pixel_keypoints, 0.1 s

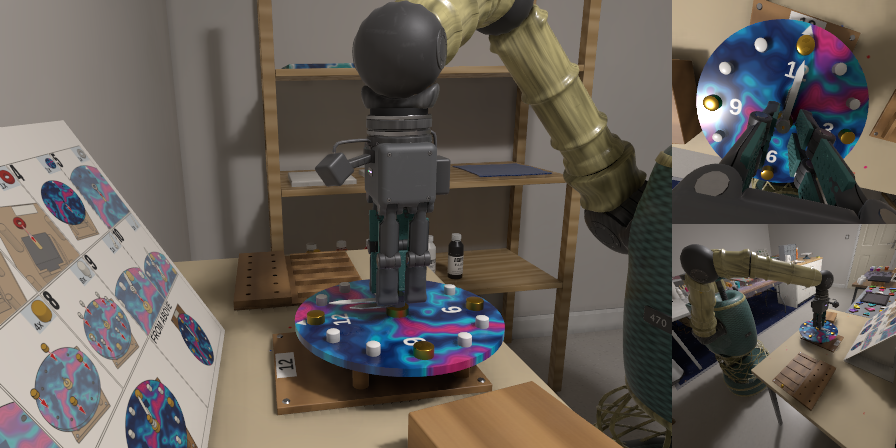R 65 60 527, 2 97 25, -13 -25 96, 22. Camera 284, -2 -97 -25

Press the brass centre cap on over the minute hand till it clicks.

R556391518559567518552548517
